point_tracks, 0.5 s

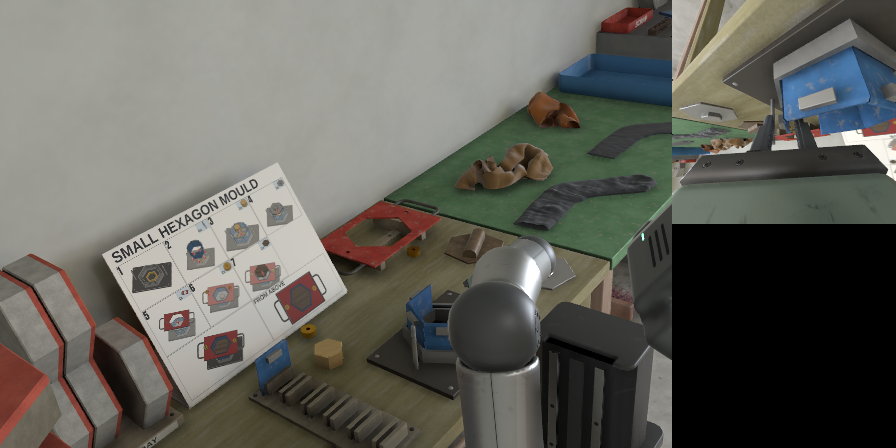R 264 131 1370, -14 34 93, -94 25 -23, 29. Base. Camera 1660, -11 -88 -46
0: (505.2, 277.9, 1.258)
1: (494.3, 292.2, 1.375)
2: (470.1, 299.7, 1.364)
base: (0.000, 0.000, 0.000)

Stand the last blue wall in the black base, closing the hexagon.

0: (504.6, 268.4, 1.234)
1: (493.5, 283.7, 1.352)
2: (468.8, 291.2, 1.341)
